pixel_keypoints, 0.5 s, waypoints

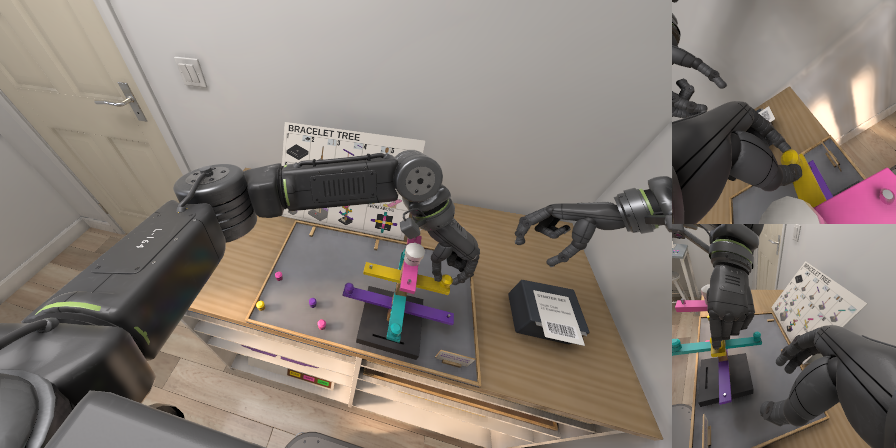R 343 43 469, -41 79 45, -57 -61 55, 41, tips 12 12 104, 20 66 105, 6 66 105, -8 34 55, -18 33 50. L 197 96 488, -6 82 57, -96 -20 18, 7, tips 13 -26 105, 13 -54 105, 6 -38 53, -9 -35 47, -18 -35 42. Base. Camera 674, 0 -67 -74

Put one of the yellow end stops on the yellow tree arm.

R757447500715552503683520497t500499500m500501500l500500500 L632497501603577500615581502t500499499i500501500m500500500r500500500l500500500 B500500500
